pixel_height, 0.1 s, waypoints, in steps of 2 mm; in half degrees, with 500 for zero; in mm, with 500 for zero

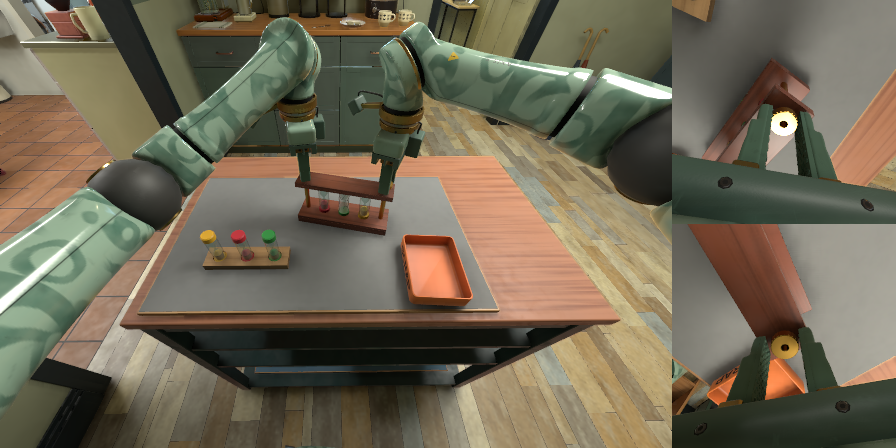R 103 316 396, 0 100 0, 42 0 91, 28. L -67 317 435, 0 100 0, -20 0 98, 22. Camera 1234, 0 74 67, 100 0 0

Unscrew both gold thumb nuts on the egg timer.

R386182459500500500488 L304170459500498499494
